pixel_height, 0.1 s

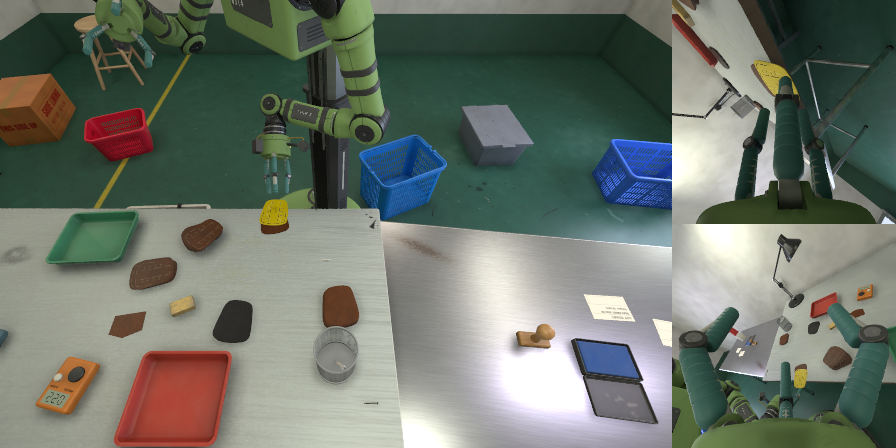R -421 273 643, 32 7 -95, -95 11 -31, 102. L -166 647 614, 3 63 -78, -4 78 63, 44. Camera 681, 0 80 60, 100 0 0

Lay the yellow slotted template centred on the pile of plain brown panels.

R117044407 L276193011480504498501
